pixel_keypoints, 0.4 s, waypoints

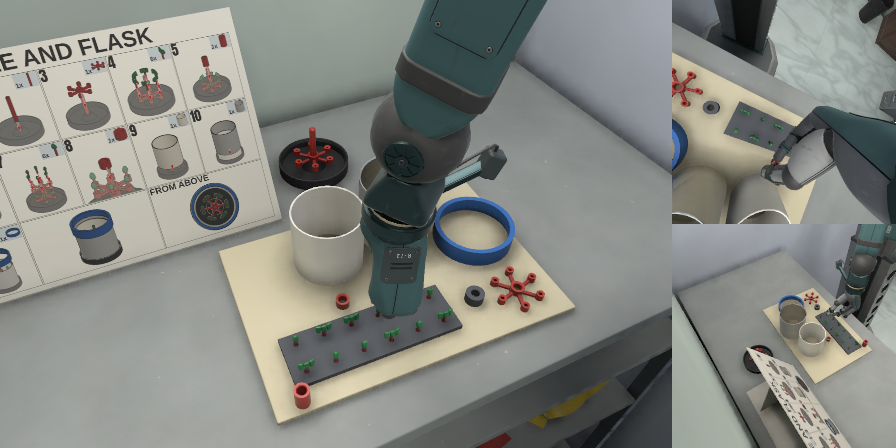R 53 59 611, -12 7 99, -1 100 -7, 4, tips 21 20 124, 20 39 114, 6 39 65. Base. Camera 573, -1 -70 -72

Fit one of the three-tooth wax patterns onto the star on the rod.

R612663524554647508565681508t499500500i500500500m500501499 B500500500
